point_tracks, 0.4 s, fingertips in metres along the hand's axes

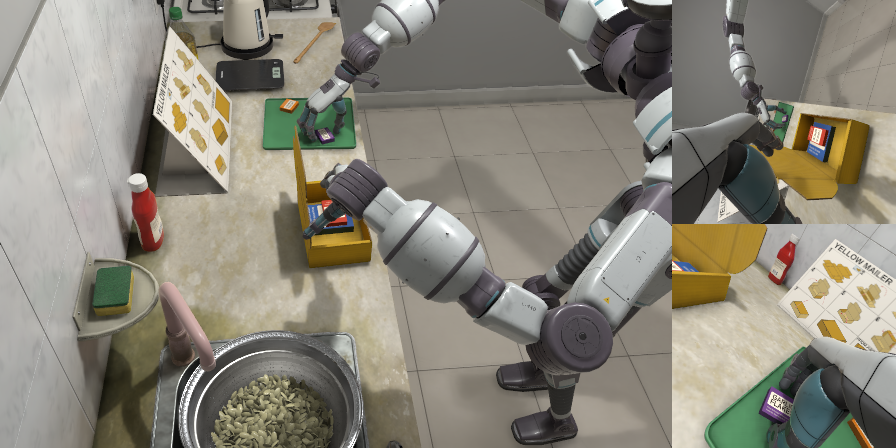R -34 -269 1939, -1 71 71, -92 27 -29, 54, tips 21 21 153, 30 95 155, 6 95 154. L -31 -33 1411, -55 43 72, -32 69 -65, 119, tips 21 14 152, 30 -130 154, 5 -130 154. Base. Camera 2112, 1 -70 -71
0: (323.5, 95.7, 1.854)
1: (335.2, 127.6, 1.949)
2: (311.6, 133.4, 1.928)
3 thumb: (0.021, 0.021, 0.153)
4 index: (0.030, 0.095, 0.155)
5 middle: (0.006, 0.095, 0.154)
10: (352.6, 180.6, 1.325)
11: (309.4, 230.2, 1.366)
12: (331.0, 185.9, 1.456)
13 thumb: (0.021, 0.014, 0.152)
14 index: (0.030, -0.130, 0.154)
15 middle: (0.005, -0.130, 0.154)
base: (0.000, 0.000, 0.000)

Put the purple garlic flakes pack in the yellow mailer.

0: (323.8, 96.5, 1.856)
1: (332.9, 129.0, 1.949)
2: (314.3, 133.5, 1.932)
3 thumb: (0.022, 0.028, 0.153)
4 index: (0.030, 0.086, 0.155)
5 middle: (0.006, 0.086, 0.154)
10: (353.0, 180.7, 1.325)
11: (309.7, 230.4, 1.366)
12: (331.3, 186.0, 1.456)
13 thumb: (0.022, 0.013, 0.152)
14 index: (0.029, -0.129, 0.154)
